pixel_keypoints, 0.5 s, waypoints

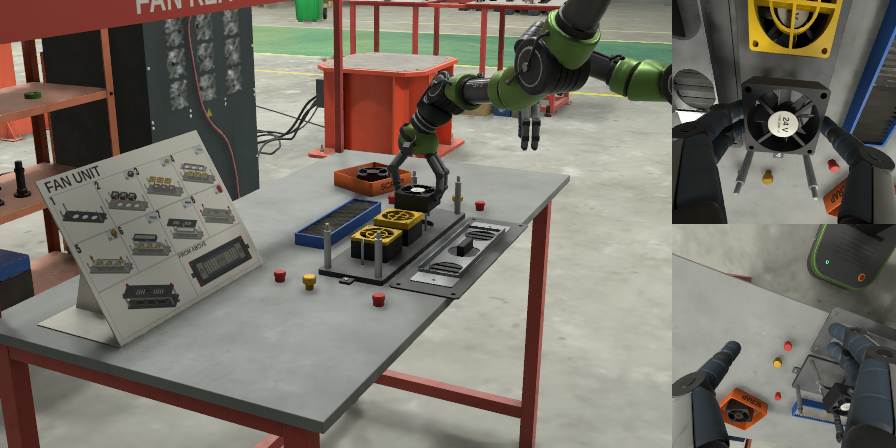R 442 -202 2031, 1 95 32, -5 32 -95, 97, tips 0 -58 146, 12 56 147, -12 57 147. L 181 -73 1936, 2 95 32, -88 -14 45, 74, tips 0 45 145, 12 -46 147, -12 -46 147. Base. Camera 647, -1 -95 -32

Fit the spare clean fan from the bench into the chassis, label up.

R690293500684360501691379498t500500500i500500500m500500500 L581376501564451500597457503t500482498i500515499m500516499 B500500500
